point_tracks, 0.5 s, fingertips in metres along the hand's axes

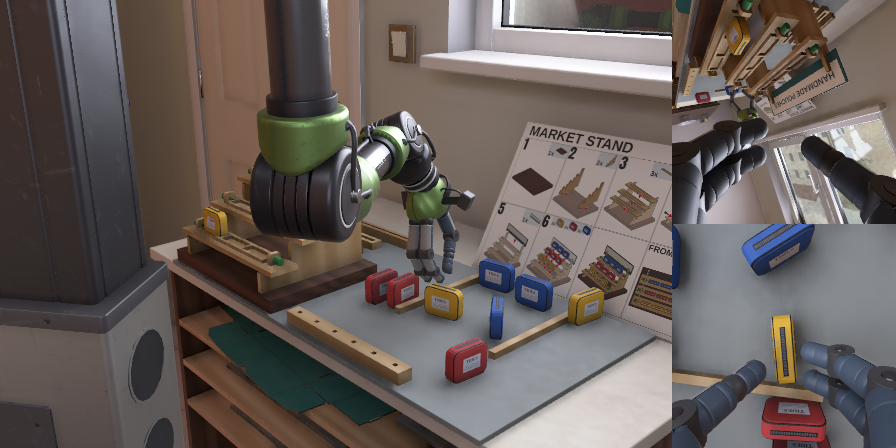R 168 72 1204, 19 96 20, -62 27 -73, 26, tips 0 -22 146, 12 21 147, -12 21 147. L -419 -221 1415, 93 37 2, 25 -68 69, 25, tips 0 22 146, 12 -20 147, -12 -20 147. Base. Camera 1419, -3 -94 -33
0: (426.8, 195.8, 1.180)
1: (445.9, 263.1, 1.221)
2: (431.3, 272.1, 1.188)
3 thumb: (0.000, -0.022, 0.146)
4 index: (0.012, 0.021, 0.147)
5 middle: (-0.012, 0.021, 0.147)
10: (56.0, 83.3, 1.413)
11: (120.4, 100.1, 1.431)
12: (109.6, 113.5, 1.400)
13 thumb: (0.000, 0.022, 0.146)
14 index: (0.012, -0.020, 0.147)
15 middle: (-0.012, -0.020, 0.147)
base: (0.000, 0.000, 0.000)

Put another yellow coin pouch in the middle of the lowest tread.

0: (426.4, 197.2, 1.181)
1: (445.7, 264.4, 1.222)
2: (431.2, 273.4, 1.189)
5 middle: (-0.012, 0.021, 0.146)
10: (55.9, 83.3, 1.413)
11: (120.3, 100.2, 1.431)
12: (109.5, 113.5, 1.400)
